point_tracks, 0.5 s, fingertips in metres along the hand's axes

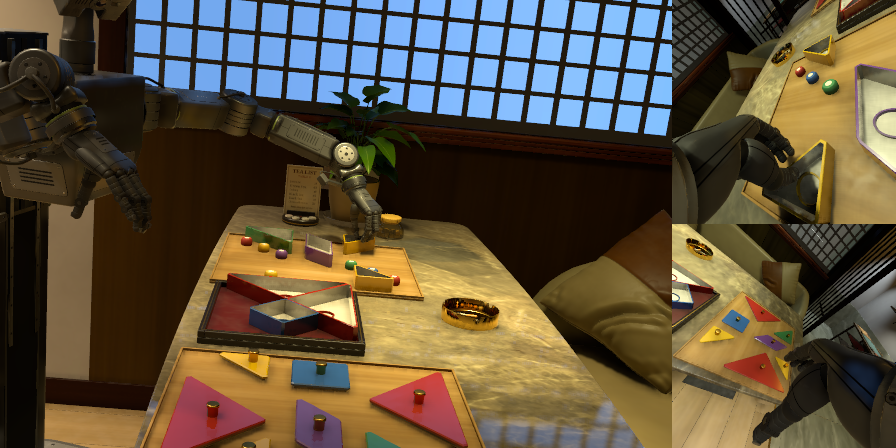R -302 -9 1097, -10 97 23, 97 15 -20, 81, tips 13 -10 103, 18 89 104, 3 90 105, -11 90 102, -24 88 86. L 63 31 2015, -10 97 23, -72 -23 66, 13, tips 13 -26 104, 20 -52 106, 5 -52 105, -8 -34 55, -18 -33 50. Base. Camera 539, 10 -97 -23
0: (112.9, 127.2, 1.069)
1: (75.8, 210.6, 1.107)
2: (144.2, 221.7, 1.087)
3 thumb: (0.013, -0.010, 0.103)
4 index: (0.018, 0.089, 0.104)
5 middle: (0.003, 0.090, 0.105)
6 ring: (-0.011, 0.090, 0.102)
7 little: (-0.024, 0.088, 0.086)
10: (365.7, 188.0, 1.987)
11: (355.5, 234.0, 2.026)
12: (365.5, 237.3, 2.004)
13 thumb: (0.013, -0.026, 0.104)
14 index: (0.020, -0.052, 0.106)
15 middle: (0.005, -0.052, 0.105)
16 ring: (-0.008, -0.034, 0.055)
17 little: (-0.018, -0.033, 0.050)
base: (0.000, 0.000, 0.000)

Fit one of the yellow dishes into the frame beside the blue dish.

0: (113.0, 127.2, 1.069)
1: (75.8, 210.6, 1.107)
2: (144.3, 221.7, 1.087)
10: (365.2, 193.5, 1.991)
11: (357.0, 240.0, 2.025)
12: (363.0, 242.0, 2.012)
13 thumb: (0.013, -0.034, 0.105)
14 index: (0.020, -0.042, 0.106)
15 middle: (0.005, -0.042, 0.105)
16 ring: (-0.008, -0.034, 0.056)
